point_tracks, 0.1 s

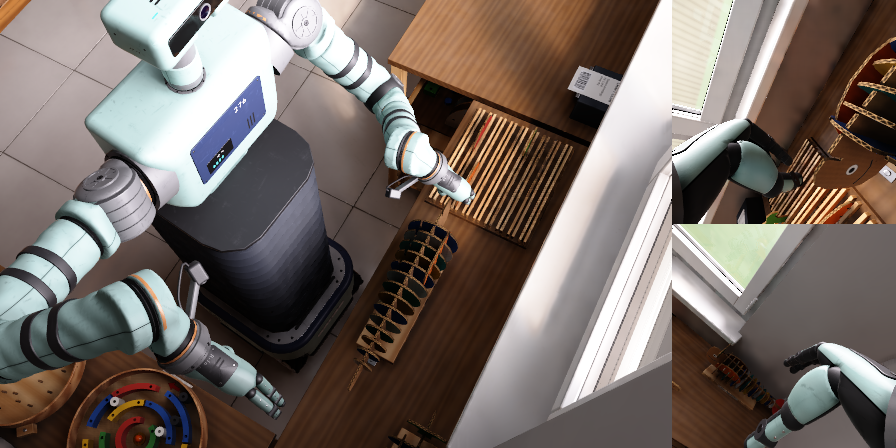R -114 204 808, 7 41 91, 81 51 -28, 81, tips 13 -10 103, 18 89 104, 3 90 105. L 248 -55 1281, 24 14 96, -86 -42 27, 5, tips 13 -27 105, 13 -52 106, 6 -37 62. Base. Camera 2091, -7 -40 -91
0: (225.1, 362.7, 0.699)
1: (216.4, 359.4, 0.823)
2: (276.9, 404.5, 0.794)
3: (0.013, -0.010, 0.103)
4: (0.018, 0.089, 0.104)
5: (0.003, 0.090, 0.105)
10: (453.3, 184.1, 1.166)
11: (450.8, 193.4, 1.284)
12: (462.1, 198.5, 1.278)
13: (0.013, -0.027, 0.105)
14: (0.013, -0.052, 0.106)
15: (0.006, -0.037, 0.062)
base: (0.000, 0.000, 0.000)

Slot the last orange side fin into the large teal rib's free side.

0: (225.1, 362.6, 0.699)
1: (216.3, 359.5, 0.823)
2: (276.8, 404.7, 0.794)
10: (459.1, 174.4, 1.204)
11: (455.6, 184.0, 1.323)
12: (466.8, 189.0, 1.316)
14: (0.013, -0.051, 0.106)
